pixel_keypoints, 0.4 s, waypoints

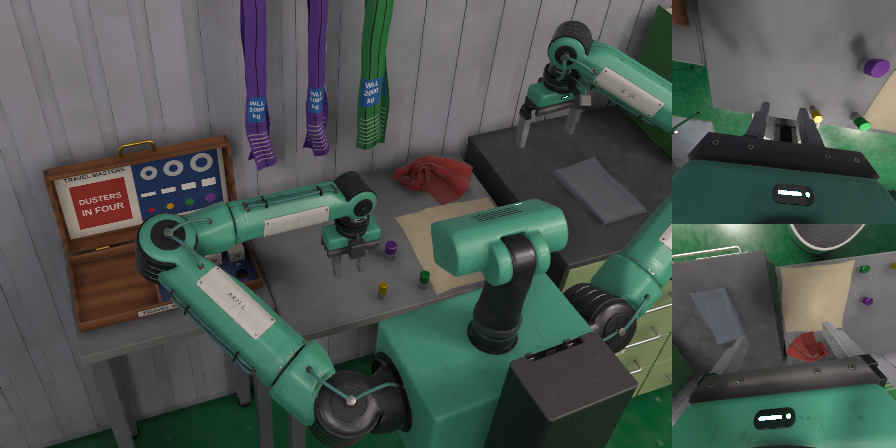R 431 -185 1578, -2 71 70, -91 27 -30, 110. L 26 94 1606, -3 72 70, 94 -22 26, 42. Base. Camera 1282, 3 -71 -70

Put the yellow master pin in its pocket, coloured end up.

R720291500733353500681375500 L549516513559571512530582511 B500500500
